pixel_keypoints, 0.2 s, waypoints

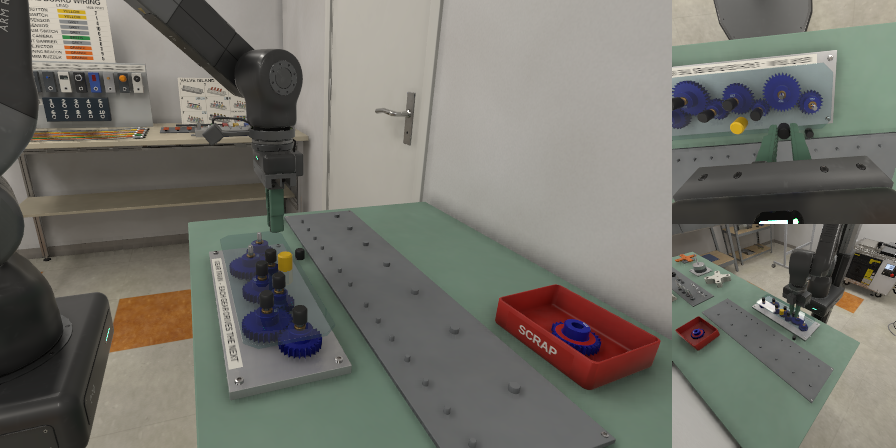R -100 -4 671, -2 93 35, -33 -34 88, 17. Base. Camera 323, 3 -93 -35

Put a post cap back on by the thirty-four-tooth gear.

R414391485419504497417497475 B500500500
